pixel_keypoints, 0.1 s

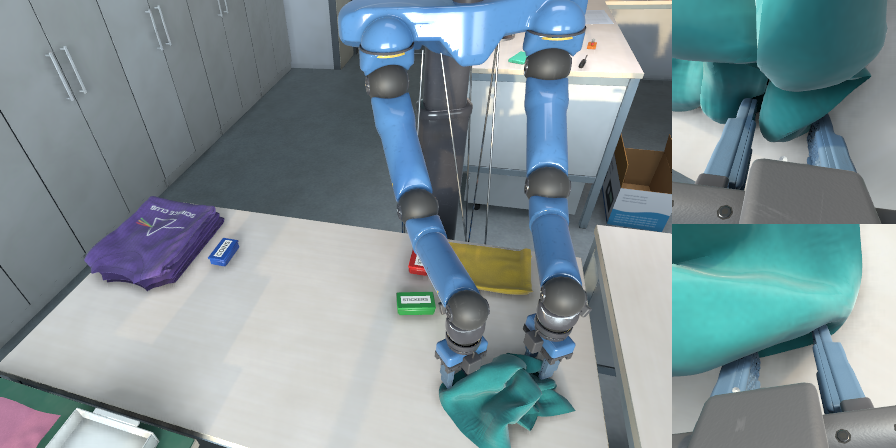R 267 334 970, 8 77 63, -91 32 -26, 43. L 450 308 976, 9 77 63, -27 -59 76, 42. Base. Camera 1713, -8 -77 -63

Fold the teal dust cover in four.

R624676502 L711657503 B500500500
